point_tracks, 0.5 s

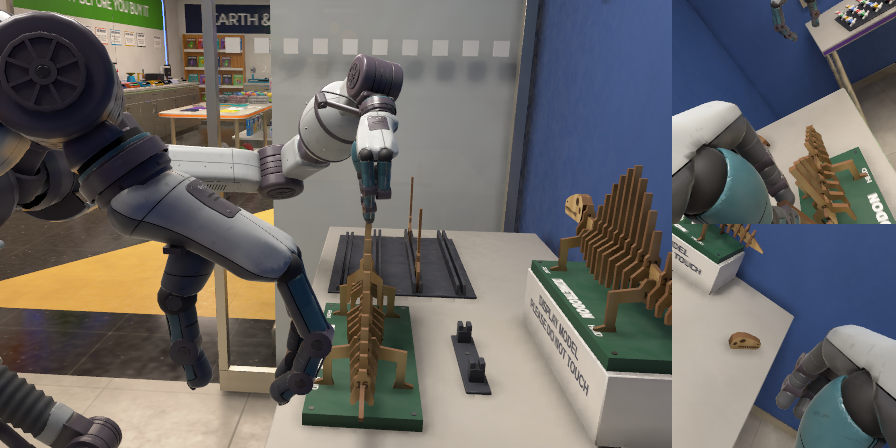R -77 118 455, -1 96 27, 100 3 -6, 50, tips 22 23 153, 30 93 155, 6 94 154. L 58 -23 940, -2 98 17, -11 -17 98, 0, tips 21 -47 153, 25 -69 155, 9 -56 79. Base. Camera 489, 1 -96 -28
0: (236.2, 226.0, 0.423)
1: (198.8, 365.3, 0.457)
2: (283.8, 369.4, 0.453)
3: (0.022, 0.023, 0.153)
4: (0.030, 0.093, 0.155)
5: (0.006, 0.094, 0.154)
10: (371.4, 137.4, 0.919)
11: (368.1, 208.5, 0.949)
12: (370.2, 210.2, 0.930)
13: (0.021, -0.047, 0.153)
14: (0.025, -0.069, 0.155)
15: (0.009, -0.056, 0.079)
base: (0.000, 0.000, 0.000)

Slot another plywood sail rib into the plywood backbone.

0: (235.8, 226.4, 0.422)
1: (198.4, 365.7, 0.457)
2: (283.4, 369.9, 0.452)
4: (0.030, 0.094, 0.155)
10: (370.8, 142.4, 0.920)
11: (368.1, 213.0, 0.952)
12: (370.1, 215.0, 0.932)
13: (0.023, -0.054, 0.151)
14: (0.026, -0.061, 0.152)
15: (0.009, -0.055, 0.079)
